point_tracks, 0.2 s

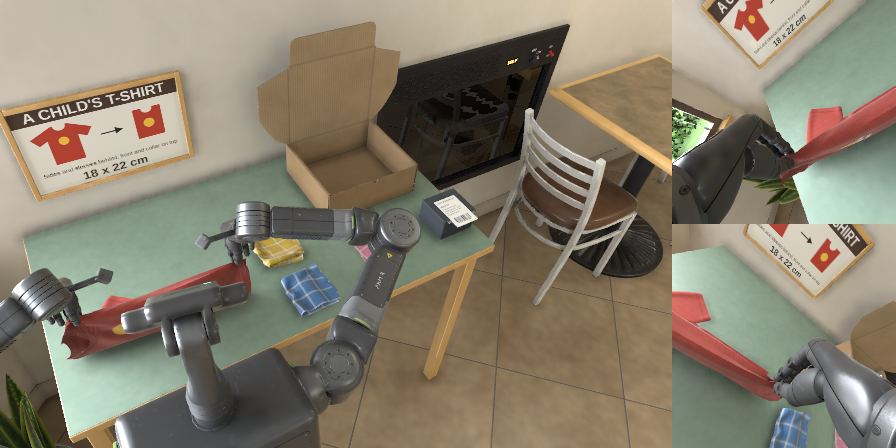R -235 78 1271, -3 73 69, -50 -61 62, 0, tips 15 38 125, 21 51 126, 4 50 125, -13 47 122, -28 49 110. L -549 196 1134, -2 73 69, 50 60 -62, 0, tips 15 -39 125, 22 -52 126, 4 -52 125, -13 -47 122, -27 -49 110. Base. Camera 1157, 4 -70 -71
0: (229.6, 218.9, 1.188)
1: (236.7, 258.9, 1.265)
2: (233.4, 253.4, 1.277)
3: (0.015, 0.038, 0.125)
4: (0.021, 0.051, 0.126)
5: (0.004, 0.050, 0.125)
6: (-0.013, 0.047, 0.122)
7: (-0.028, 0.049, 0.110)
10: (54.8, 278.6, 1.052)
11: (74.9, 319.5, 1.128)
12: (73.0, 312.7, 1.141)
13: (0.015, -0.039, 0.125)
14: (0.022, -0.052, 0.126)
15: (0.004, -0.052, 0.125)
16: (-0.013, -0.047, 0.122)
17: (-0.027, -0.049, 0.110)
base: (0.000, 0.000, 0.000)

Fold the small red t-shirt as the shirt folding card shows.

0: (229.1, 218.2, 1.190)
1: (236.4, 258.2, 1.266)
2: (233.2, 252.8, 1.279)
3: (0.017, 0.057, 0.118)
4: (0.020, 0.040, 0.122)
5: (0.005, 0.046, 0.123)
10: (54.5, 277.5, 1.053)
11: (74.6, 318.6, 1.129)
12: (72.8, 311.9, 1.142)
13: (0.017, -0.061, 0.117)
14: (0.020, -0.039, 0.121)
15: (0.004, -0.047, 0.123)
